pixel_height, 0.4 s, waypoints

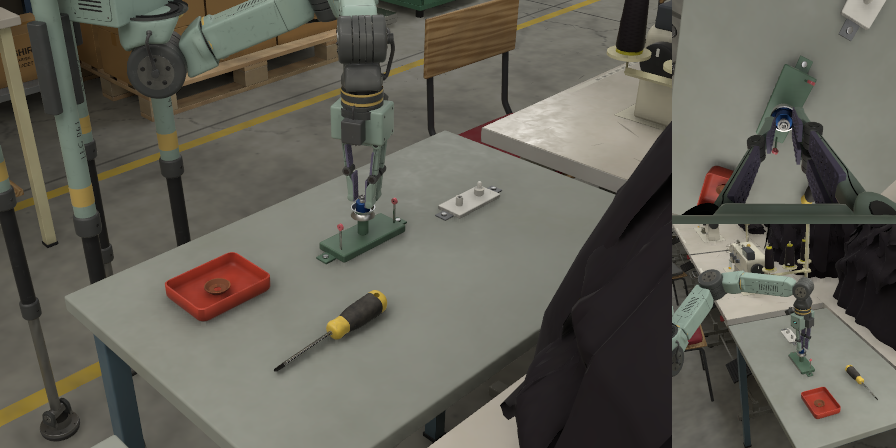R 29 633 1194, 0 100 0, 92 0 -39, 21. Base. Camera 725, -1 50 86, 100 2 0

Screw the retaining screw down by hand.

R362189093500500500488 B500500500
